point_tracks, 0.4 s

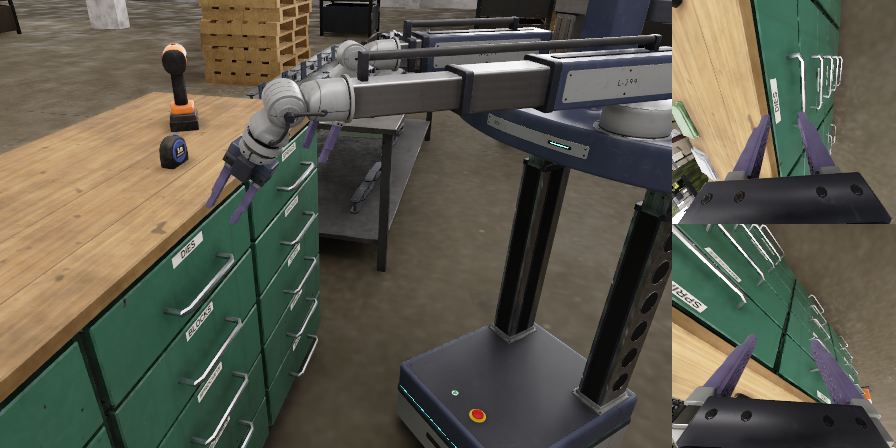R -52 -180 1225, -37 85 36, 47 51 -72, 80. L -203 -27 904, -51 68 53, 82 58 5, 40. Camera 636, 0 -88 -48
0: (331.9, 103.8, 1.181)
1: (305.0, 141.7, 1.260)
2: (323.0, 158.2, 1.189)
10: (250.9, 159.1, 0.841)
11: (236.5, 217.9, 0.906)
12: (209.1, 198.8, 0.903)

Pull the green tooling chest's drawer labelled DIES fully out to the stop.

0: (332.0, 123.5, 1.204)
1: (305.5, 159.5, 1.283)
2: (323.3, 176.8, 1.211)
10: (254.2, 185.1, 0.863)
11: (238.8, 240.2, 0.928)
12: (212.3, 221.2, 0.925)
